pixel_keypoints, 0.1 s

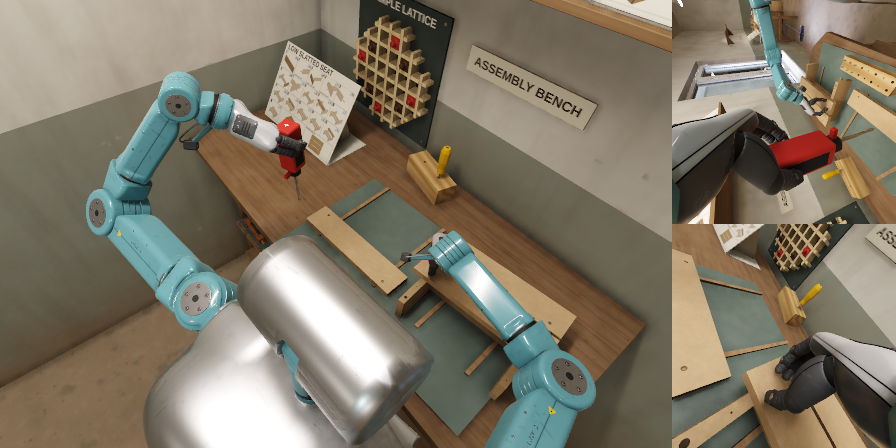R 249 105 996, 0 65 76, 32 -72 61, 28, tips 17 25 125, 24 68 125, 6 68 126. L -97 -170 807, 50 -7 86, -77 -48 41, 36, tips 16 -21 124, 24 -72 126, 6 -71 125. Base. Camera 959, 0 -64 -77

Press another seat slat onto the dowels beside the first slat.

R607514492595569493598547493t499500500i500500500m500500500 L412365498445370495459382502t504464487i498520494m499518493 B500500500
